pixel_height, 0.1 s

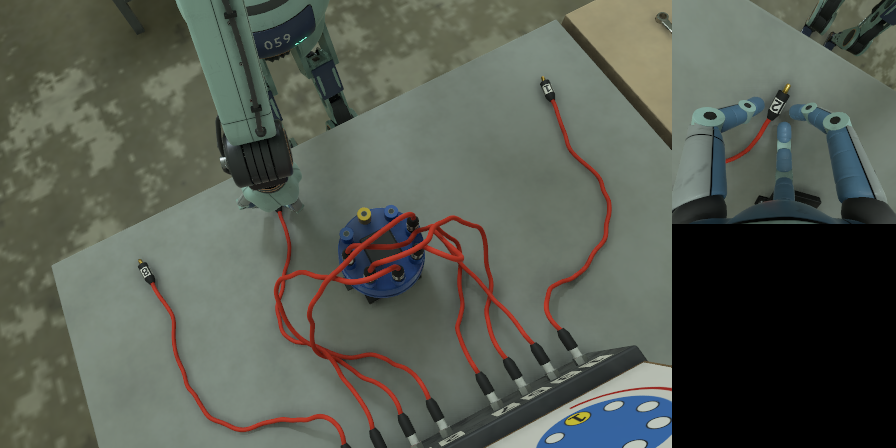R -184 744 320, -14 97 19, 92 5 39, 27, tips 0 -34 147, 13 8 147, -13 8 147. Base. Camera 784, -10 94 33, 99 11 0

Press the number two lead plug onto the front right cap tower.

R278195037500500500500t500499500i499500500m500500500 B500500500
